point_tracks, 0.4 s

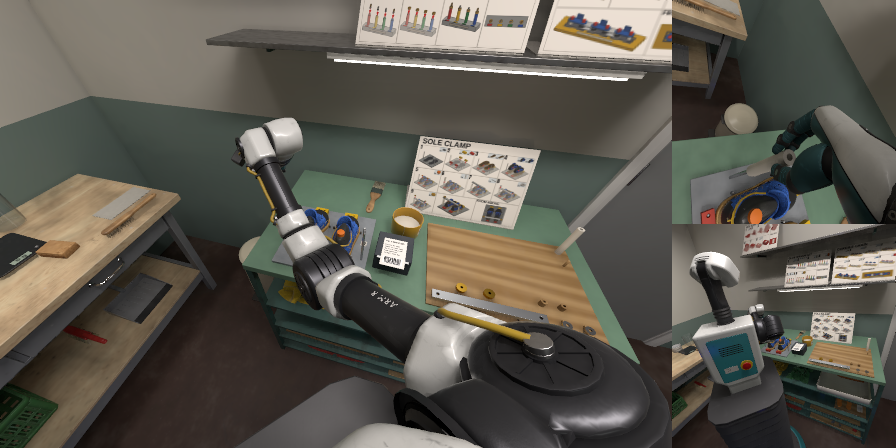R -184 -105 733, 0 71 70, -57 -58 59, 11, tips 14 33 124, 23 58 125, 6 61 125, -10 43 56, -22 42 51. Base. Head -30 45. Camera 710, 0 -71 -71
0: (264.3, 150.4, 0.649)
1: (274.9, 190.2, 0.724)
2: (270.5, 185.0, 0.743)
3: (0.014, 0.033, 0.124)
4: (0.023, 0.058, 0.125)
5: (0.006, 0.061, 0.125)
6: (-0.010, 0.043, 0.056)
7: (-0.022, 0.042, 0.051)
base: (0.000, 0.000, 0.000)
head: (-0.524, 0.785)

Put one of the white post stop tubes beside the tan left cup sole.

0: (265.3, 153.5, 0.655)
1: (274.9, 191.7, 0.734)
2: (272.0, 188.3, 0.746)
3: (0.015, 0.045, 0.121)
4: (0.022, 0.052, 0.123)
5: (0.006, 0.056, 0.123)
6: (-0.010, 0.043, 0.055)
7: (-0.021, 0.042, 0.051)
head: (-0.522, 0.784)
